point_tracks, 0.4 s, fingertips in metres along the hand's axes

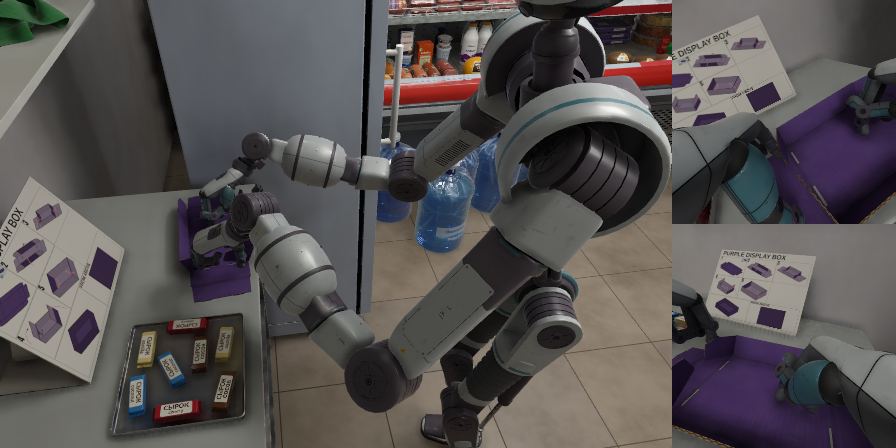R -334 7 1439, -1 97 23, -97 5 -25, 0, tips 50 99 104, 30 67 154, 8 43 95. L -297 101 1284, -1 63 78, 100 -6 6, 53, tips 21 -8 153, 21 -108 154, 8 -54 93. Base. Camera 948, -1 -76 -65
0: (216.5, 183.8, 1.412)
1: (222.0, 225.1, 1.442)
2: (214.8, 225.5, 1.437)
3 thumb: (0.050, 0.099, 0.104)
4 index: (0.030, 0.067, 0.154)
5 middle: (0.008, 0.043, 0.095)
10: (210.4, 233.6, 1.191)
11: (233.2, 261.6, 1.286)
12: (204.5, 263.3, 1.282)
13 thumb: (0.021, -0.008, 0.153)
14 index: (0.021, -0.108, 0.154)
15 middle: (0.008, -0.054, 0.093)
base: (0.000, 0.000, 0.000)

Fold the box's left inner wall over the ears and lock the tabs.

0: (216.9, 189.4, 1.421)
1: (223.3, 230.2, 1.452)
2: (216.2, 230.7, 1.448)
3 thumb: (0.048, 0.100, 0.103)
4 index: (0.032, 0.082, 0.158)
10: (222.2, 241.1, 1.177)
11: (238.5, 273.8, 1.263)
12: (216.5, 276.7, 1.253)
13 thumb: (0.023, -0.022, 0.137)
14 index: (0.022, -0.097, 0.144)
15 middle: (0.008, -0.054, 0.092)
